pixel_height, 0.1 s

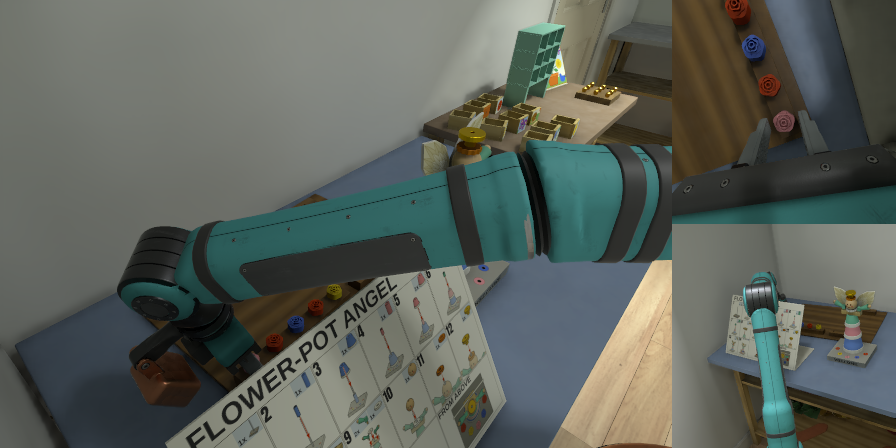R -126 532 400, 25 95 21, 65 0 -76, 38. Base. Camera 586, 0 58 81, 100 -1 0

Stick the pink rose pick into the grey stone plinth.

R247360051500500500501 B500500500
